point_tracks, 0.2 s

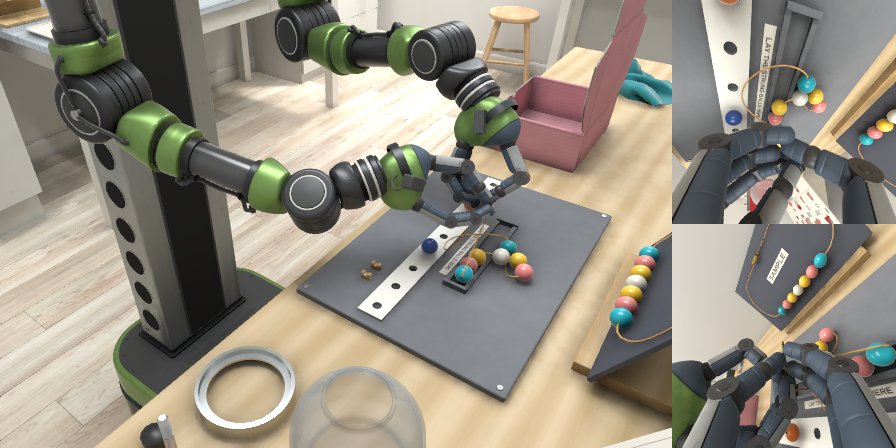R 202 -29 755, 95 30 7, -31 95 7, 0, tips 0 -6 145, 12 8 147, -12 8 147. L 211 -25 782, -2 99 10, 86 7 -50, 0, tips 0 6 128, 12 1 128, -12 -10 133. Base. Camera 523, 0 -81 -59
0: (399.3, 175.0, 0.746)
1: (483.5, 195.0, 0.754)
2: (478.7, 208.7, 0.756)
3: (0.000, -0.006, 0.145)
4: (0.012, 0.008, 0.147)
5: (-0.012, 0.008, 0.147)
10: (486.0, 120.5, 0.770)
11: (489.2, 205.8, 0.777)
12: (475.3, 205.1, 0.787)
13: (0.000, 0.006, 0.128)
14: (0.012, 0.001, 0.128)
15: (-0.012, -0.010, 0.133)
base: (0.000, 0.000, 0.000)

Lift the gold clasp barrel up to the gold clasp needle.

0: (399.4, 175.5, 0.744)
1: (483.6, 195.7, 0.752)
2: (478.8, 209.5, 0.754)
3: (0.000, 0.007, 0.139)
4: (0.012, -0.003, 0.143)
5: (-0.012, -0.003, 0.142)
10: (486.7, 119.8, 0.768)
11: (490.1, 205.3, 0.775)
12: (476.1, 204.6, 0.785)
13: (0.000, -0.003, 0.123)
14: (0.012, 0.005, 0.126)
15: (-0.012, 0.004, 0.123)
